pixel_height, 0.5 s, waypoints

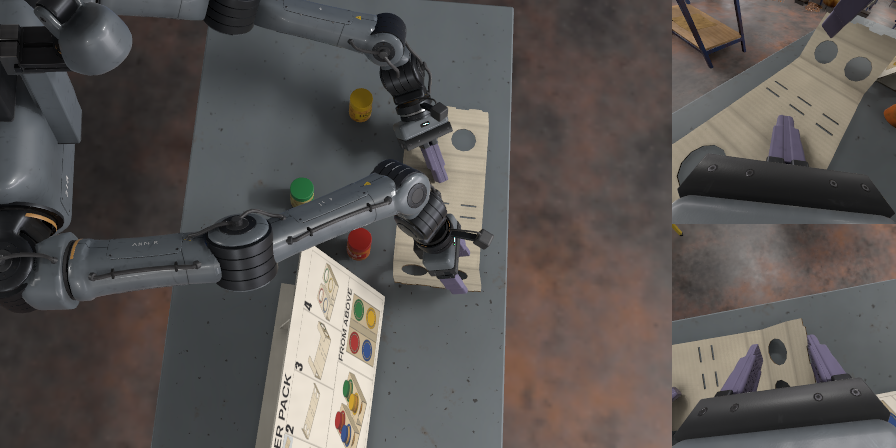R 264 1878 615, 42 89 -17, -12 -13 -98, 63. L 244 1945 826, 37 55 -75, -90 1 -44, 0. Base. Camera 1965, 2 94 35, 100 -2 0

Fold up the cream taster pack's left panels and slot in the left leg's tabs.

R454287060513500500499 L435176007502500502501 B500500500
